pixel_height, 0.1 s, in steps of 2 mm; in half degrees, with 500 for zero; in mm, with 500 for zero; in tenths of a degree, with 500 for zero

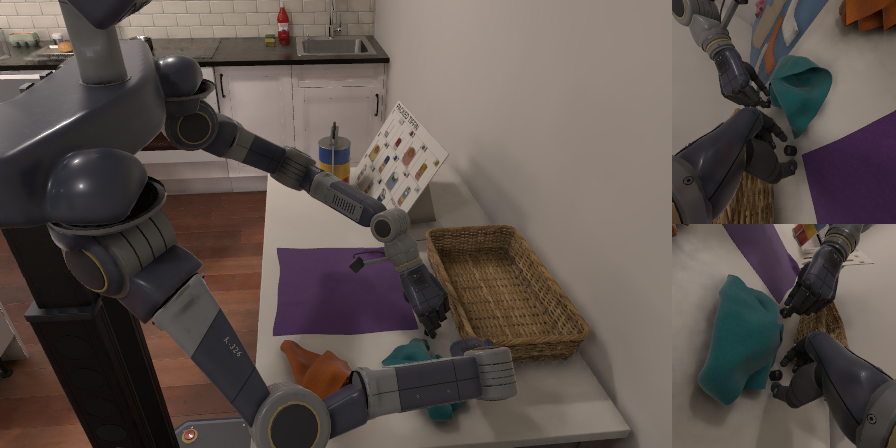R 260 741 569, 30 95 10, -11 -7 99, 16, tips 15 25 124, 16 68 125, 6 44 74, -10 40 66, -21 39 59. L 202 742 715, 31 95 4, -28 5 96, 19, tips 15 -23 124, 15 -71 126, 6 -43 74, -10 -40 66, -21 -39 60. Base. Camera 1604, 0 55 83, 100 0 0

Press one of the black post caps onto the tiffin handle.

R469383429500500500498t500501500i500500500m500500501r500500500l500500500 L426327429t501501500i500500500m500500500l500500500 B500500500
